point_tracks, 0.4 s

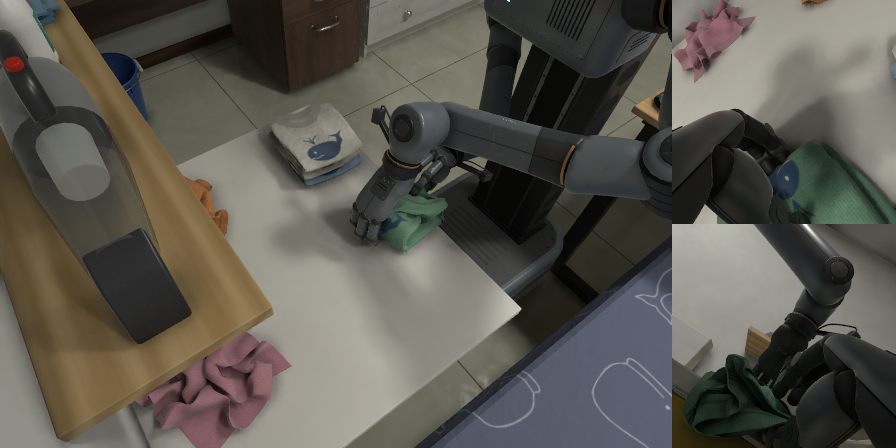R 159 -65 953, -64 75 -13, -23 -35 -91, 28, tips 17 24 123, 25 67 124, 6 71 124, -14 66 121. L 81 -15 904, 19 39 90, 70 -70 16, 50, tips 17 -14 124, 27 -80 125, 6 -81 125, -16 -81 121. Base. Camera 1496, 0 -57 -82
0: (449.3, 147.7, 0.968)
1: (413.9, 195.9, 0.975)
2: (412.1, 186.2, 0.931)
3: (0.017, 0.024, 0.123)
4: (0.025, 0.067, 0.124)
5: (0.006, 0.071, 0.124)
6: (-0.014, 0.066, 0.121)
10: (369.3, 186.1, 0.796)
11: (389.5, 202.5, 0.909)
12: (364.6, 227.8, 0.898)
13: (0.017, -0.014, 0.124)
14: (0.027, -0.080, 0.125)
15: (0.006, -0.081, 0.125)
16: (-0.016, -0.081, 0.121)
base: (0.000, 0.000, 0.000)

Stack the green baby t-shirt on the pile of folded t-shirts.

0: (448.1, 148.2, 0.969)
1: (412.5, 194.5, 0.967)
2: (411.4, 188.7, 0.941)
3: (0.017, 0.030, 0.122)
4: (0.025, 0.066, 0.124)
5: (0.006, 0.068, 0.124)
6: (-0.014, 0.064, 0.121)
10: (369.1, 186.2, 0.796)
11: (389.3, 202.6, 0.909)
12: (364.5, 227.8, 0.898)
14: (0.026, -0.080, 0.125)
15: (0.006, -0.080, 0.125)
